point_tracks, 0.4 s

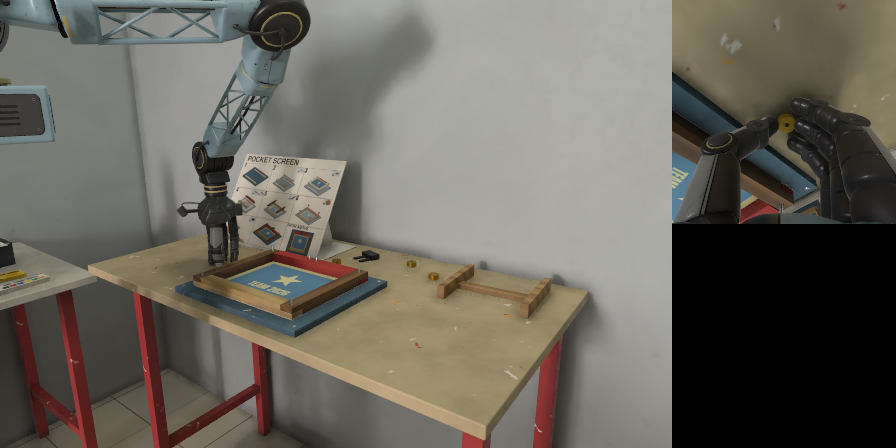R -309 95 1314, 2 97 24, -6 -24 97, 20, tips 0 -19 175, 30 16 176, 0 24 178, -30 16 176. Camera 433, -2 -97 -25
0: (217.0, 215.0, 1.286)
1: (219.4, 260.5, 1.295)
2: (221.8, 256.0, 1.334)
3: (0.000, -0.019, 0.175)
4: (0.030, 0.016, 0.176)
5: (0.000, 0.024, 0.178)
6: (-0.030, 0.016, 0.176)

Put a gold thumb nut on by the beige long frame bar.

0: (216.9, 213.2, 1.285)
1: (219.7, 257.9, 1.301)
2: (221.3, 255.1, 1.326)
3: (0.000, -0.012, 0.172)
4: (0.030, 0.015, 0.176)
5: (0.000, 0.013, 0.175)
6: (-0.030, 0.015, 0.176)
